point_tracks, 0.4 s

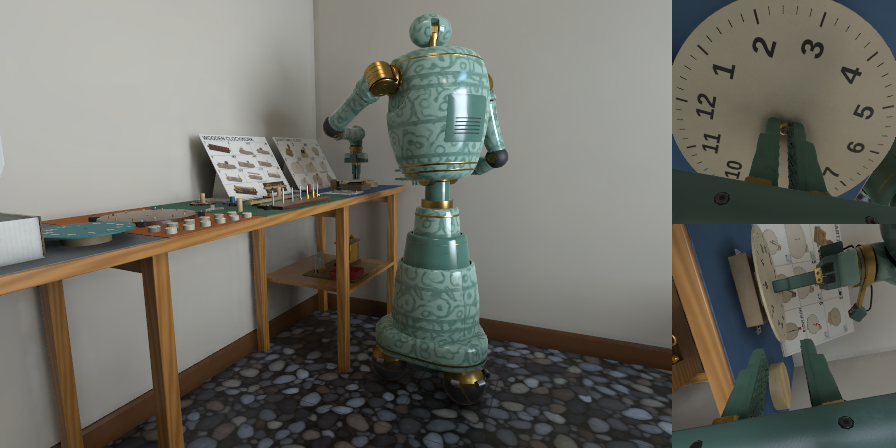R 305 -244 2079, -95 2 30, -7 -99 -14, 30. L 102 -235 2108, 1 99 16, 90 6 -42, 9. Base. Camera 983, -2 -99 -17
0: (421.2, 172.3, 2.042)
1: (396.8, 178.9, 2.082)
2: (396.3, 168.7, 2.075)
10: (355.2, 152.0, 2.088)
11: (358.0, 176.3, 2.102)
12: (352.6, 176.2, 2.114)
base: (0.000, 0.000, 0.000)

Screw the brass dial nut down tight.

0: (421.2, 172.3, 2.042)
1: (396.8, 178.9, 2.082)
2: (396.4, 168.7, 2.075)
10: (355.1, 151.7, 2.088)
11: (358.2, 176.0, 2.093)
12: (352.3, 175.8, 2.123)
